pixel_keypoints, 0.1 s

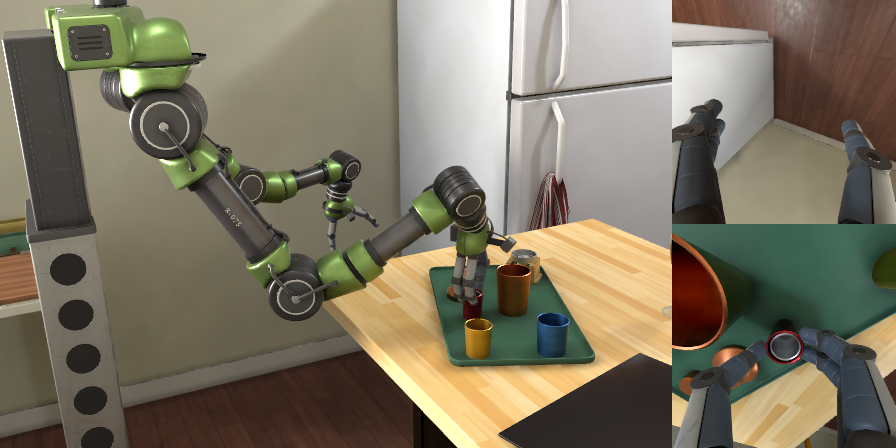R 270 133 1465, 5 94 33, -54 30 -79, 33, tips 0 -26 145, 12 24 147, -12 25 147. L 52 33 2224, 39 71 58, -82 56 -12, 126, tips 0 75 145, 12 -74 147, -12 -74 147. Base. Camera 1588, -4 -94 -33

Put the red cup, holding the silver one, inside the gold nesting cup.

R636496489639578485631588493t500510497i500493498m500491498 L501472500496536500536495500 B500500500
